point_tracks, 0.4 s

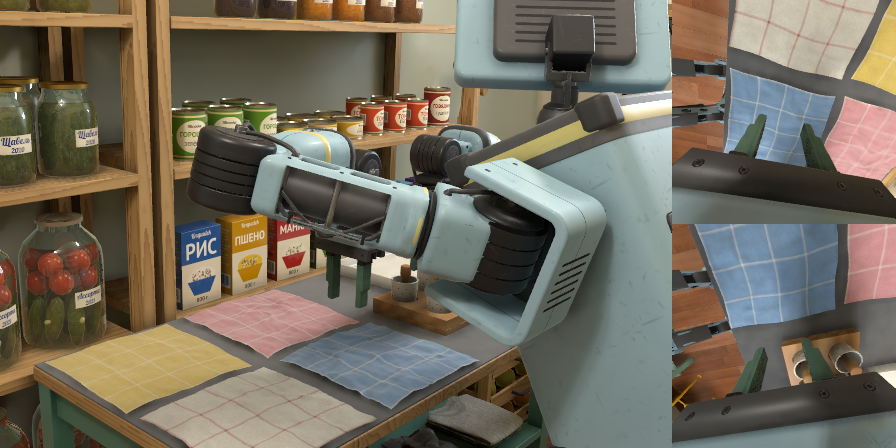R 171 79 1437, -3 97 24, -76 -18 63, 49. L 19 116 1277, -3 97 25, -75 -19 63, 49. Base. Camera 575, 3 -97 -25
0: (431.6, 202.5, 1.408)
1: (443.4, 270.1, 1.415)
2: (412.2, 262.1, 1.458)
10: (349.2, 223.2, 1.246)
11: (330.7, 288.9, 1.299)
12: (362.7, 299.3, 1.255)
base: (0.000, 0.000, 0.000)

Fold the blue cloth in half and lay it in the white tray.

0: (431.7, 202.5, 1.408)
1: (443.4, 270.2, 1.416)
2: (412.3, 262.2, 1.459)
10: (357.1, 221.4, 1.260)
11: (338.5, 286.5, 1.312)
12: (370.4, 296.7, 1.269)
base: (0.000, 0.018, 0.000)
